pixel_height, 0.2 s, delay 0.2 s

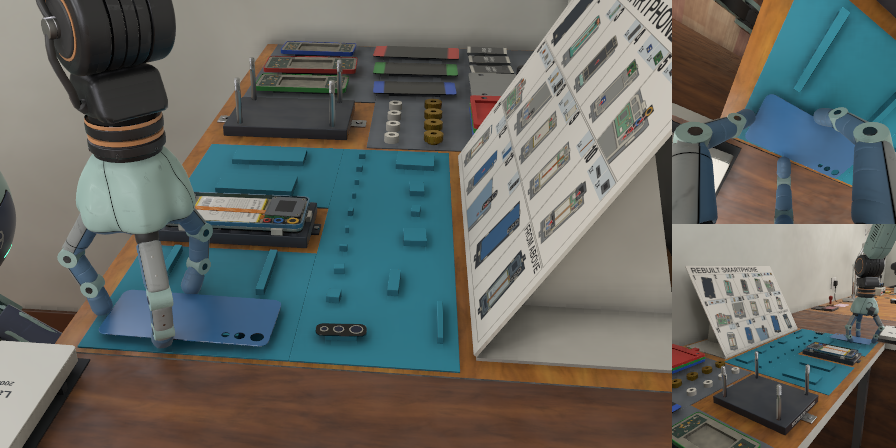R -165 381 560, 0 100 0, 99 0 -12, 74, tips 0 -45 146, 40 23 146, -39 22 145. Base. Camera 399, 0 47 88, 100 0 0

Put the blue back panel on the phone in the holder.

R150302019500500500477t500506498i492495498m507496498 B500500500
